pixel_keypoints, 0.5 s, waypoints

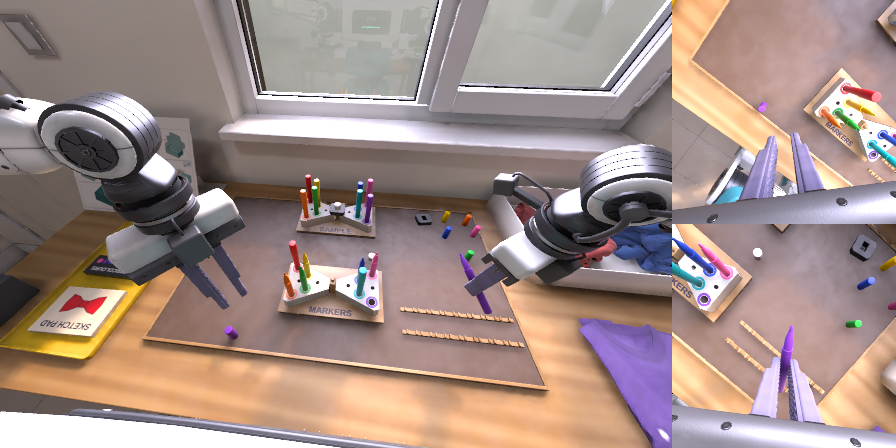R 269 117 426, -6 59 80, 89 -33 30, 12. L -173 114 368, 10 74 67, 73 -51 46, 21. Base. Camera 528, 0 -68 -73

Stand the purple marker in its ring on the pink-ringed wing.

R671547524612578538618569536 L350582681394630629372651638 B500500500
